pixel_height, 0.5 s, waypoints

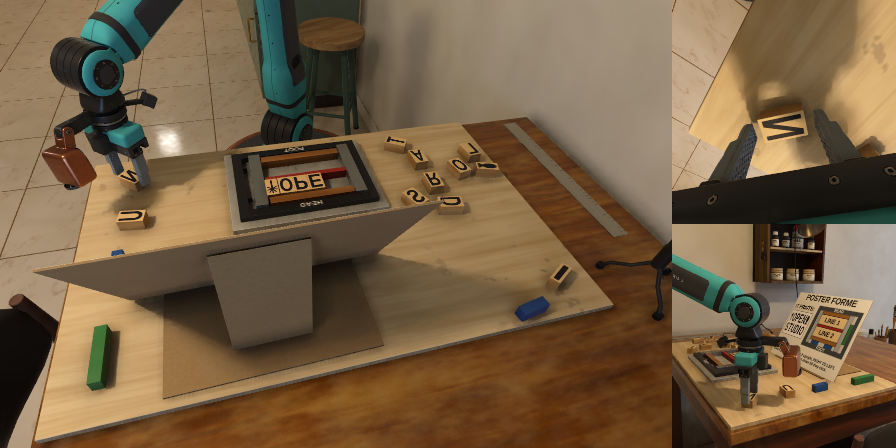R -402 551 674, 0 100 0, 89 0 -45, 64. Camera 593, 2 71 70, 100 -3 0

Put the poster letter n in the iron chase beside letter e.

R130173040500500500468
